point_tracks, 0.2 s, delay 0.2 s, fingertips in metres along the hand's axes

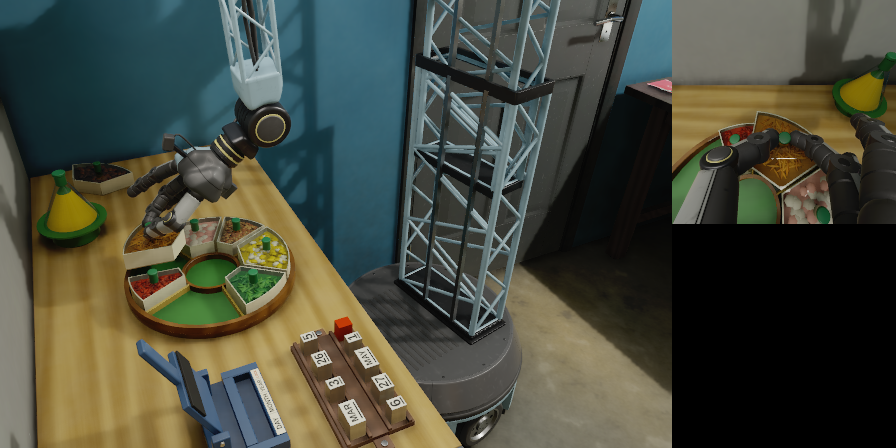R -332 -1 1049, -73 67 12, -35 -52 78, 11, tips 0 -17 175, 30 95 176, 0 16 178, -30 96 176. Camera 1525, 0 -83 -56
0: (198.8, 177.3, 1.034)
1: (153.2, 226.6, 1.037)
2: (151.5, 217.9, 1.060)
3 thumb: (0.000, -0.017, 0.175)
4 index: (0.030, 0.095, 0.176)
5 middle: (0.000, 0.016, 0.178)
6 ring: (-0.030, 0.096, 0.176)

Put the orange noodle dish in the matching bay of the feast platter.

0: (199.0, 179.3, 1.035)
1: (153.7, 227.2, 1.044)
2: (152.7, 221.3, 1.059)
3 thumb: (0.000, 0.002, 0.166)
5 middle: (0.000, -0.017, 0.161)
6 ring: (-0.030, 0.095, 0.177)
